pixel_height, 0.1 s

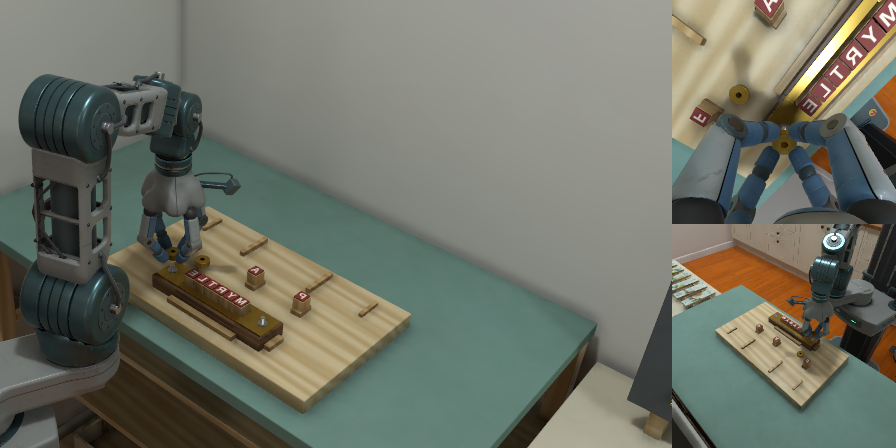R -198 851 1230, 0 100 1, -71 0 -71, 22, tips 0 -20 157, 20 0 157, 0 21 157, -21 0 157. Camera 956, 5 53 85, 100 -10 0

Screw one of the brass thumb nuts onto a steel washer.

R173249104500500500485t500509496i486500493m500484492r515500493
